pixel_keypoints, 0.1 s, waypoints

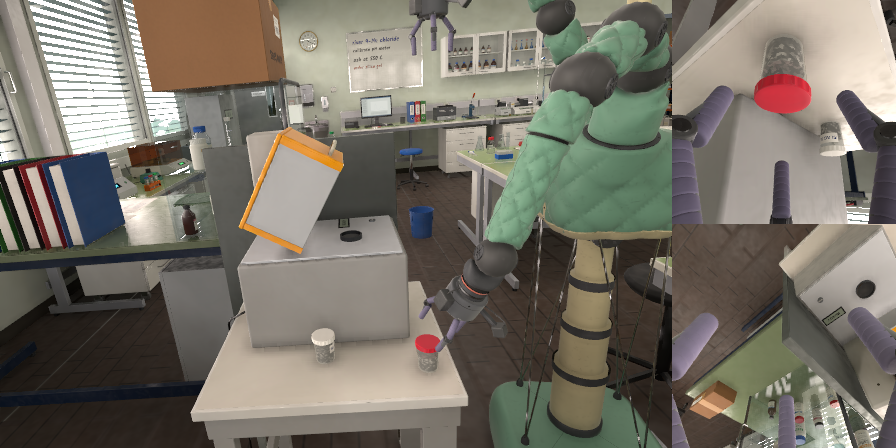R 269 -476 1087, 9 95 31, -18 32 -93, 102. L 237 247 900, -30 75 59, -22 55 -81, 86. Camera 646, -9 -95 -31

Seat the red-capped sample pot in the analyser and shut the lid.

R594172500594246500596241500 L620623523596698521596646520
